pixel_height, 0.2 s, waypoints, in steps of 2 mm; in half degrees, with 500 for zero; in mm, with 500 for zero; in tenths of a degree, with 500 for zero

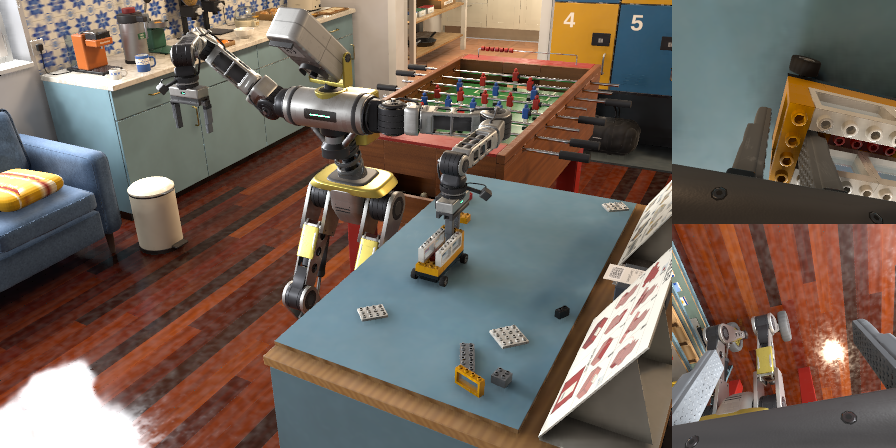R -454 601 1887, 0 100 0, -85 0 53, 110. L 267 843 1572, 0 100 0, -54 0 -84, 23. Base. Camera 1743, -2 45 89, 100 5 0

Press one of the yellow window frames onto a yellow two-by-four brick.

R193125571 L451230457
